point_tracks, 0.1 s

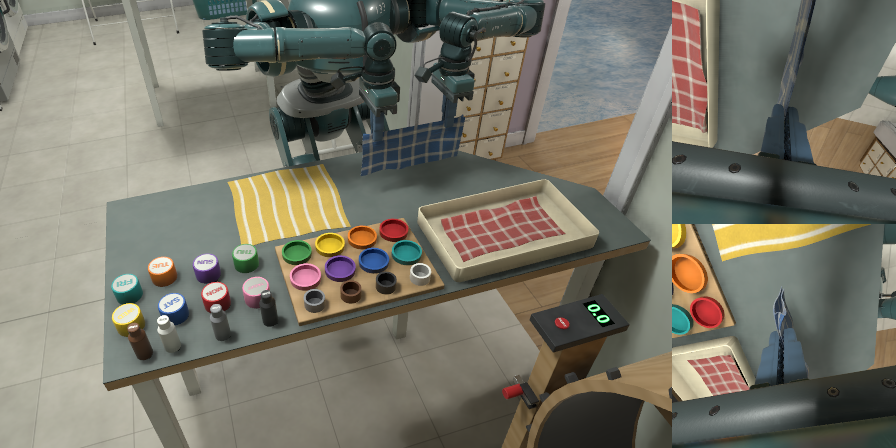R 91 -201 1198, 3 77 63, -29 -60 74, 3. L 257 -238 1236, 3 77 64, -29 -61 74, 3. Base. Camera 822, -2 -74 -67
0: (376.9, 82.6, 1.122)
1: (377.5, 135.6, 1.189)
2: (374.0, 130.6, 1.207)
10: (452.6, 69.9, 1.159)
11: (444.6, 117.2, 1.244)
12: (449.0, 121.8, 1.227)
base: (0.000, 0.000, 0.000)

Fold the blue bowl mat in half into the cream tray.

0: (385.8, 80.7, 1.106)
1: (386.3, 134.8, 1.172)
2: (382.9, 130.7, 1.187)
10: (462.7, 66.9, 1.143)
11: (455.4, 116.2, 1.225)
12: (459.6, 120.0, 1.209)
